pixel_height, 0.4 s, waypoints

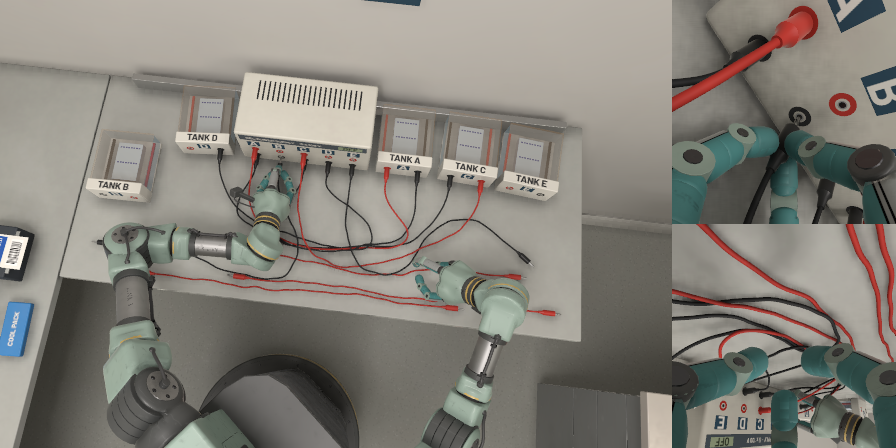R 196 1157 191, -51 76 40, -83 -32 -45, 25, tips 0 -20 147, 18 11 147, -18 11 147. L -144 1205 440, 9 42 90, 4 -91 42, 7, tips 0 9 147, 12 -6 146, -10 -6 147. Base. Camera 1242, 0 97 25, 100 0 0

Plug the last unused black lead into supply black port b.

R422269086500500500499i500500500m500500500 L278168038500500500493t500487493i484509491m517509490 B500500500
